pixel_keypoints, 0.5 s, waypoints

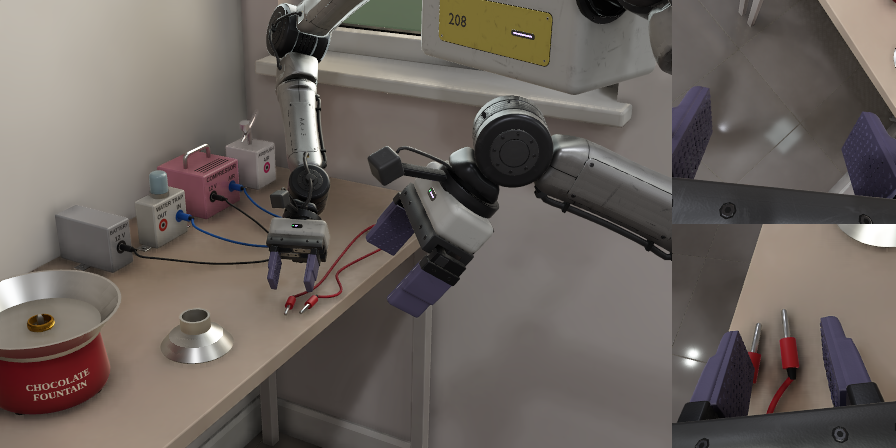R -74 91 1573, -14 85 -50, -98 -6 18, 50. L 62 45 967, -60 71 36, -17 -56 81, 94. Base. Camera 769, -2 -91 -41

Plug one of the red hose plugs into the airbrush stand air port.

R467507506461599508449598503 L638434500 B500500500
